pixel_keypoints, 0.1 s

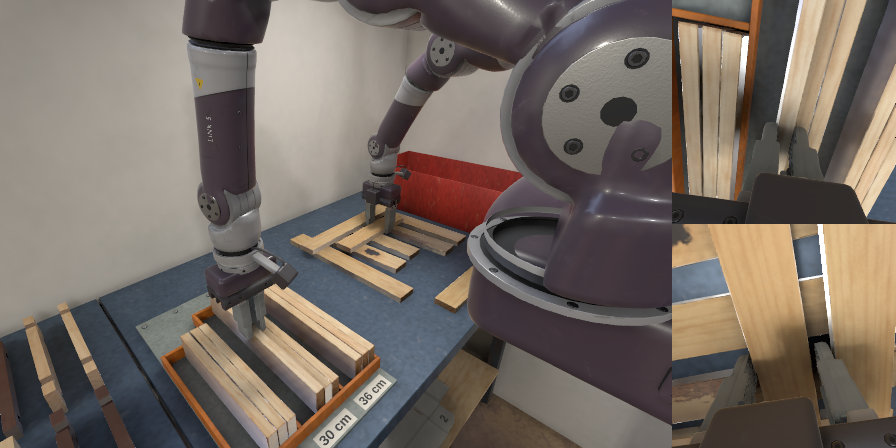R 122 2 958, 1 89 45, -73 -30 62, 54. L -137 164 554, 2 89 46, 70 -33 63, 13. Base. Camera 456, -2 -90 -44

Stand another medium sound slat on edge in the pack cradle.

R544439501547503514538497488 L405556501428637509403660492 B500500500
